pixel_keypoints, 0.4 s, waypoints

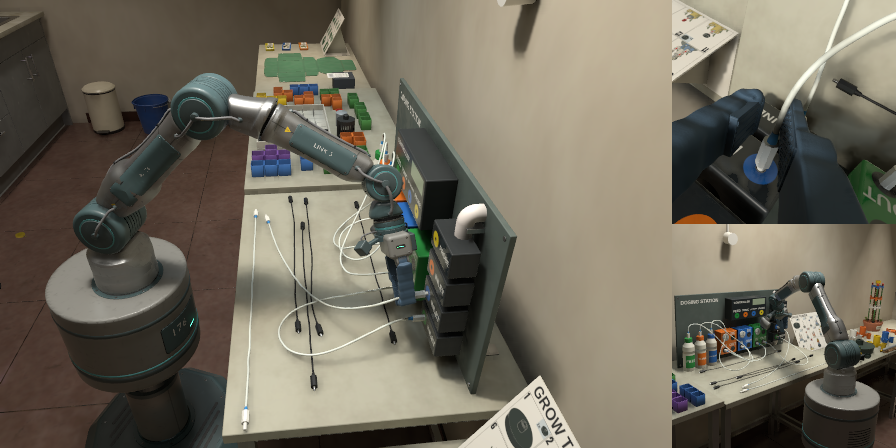R 141 157 1018, 20 97 15, -15 -12 98, 18. Base. Camera 849, 1 -83 -56

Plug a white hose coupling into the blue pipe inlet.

R556528500567612509564607491 B500500500
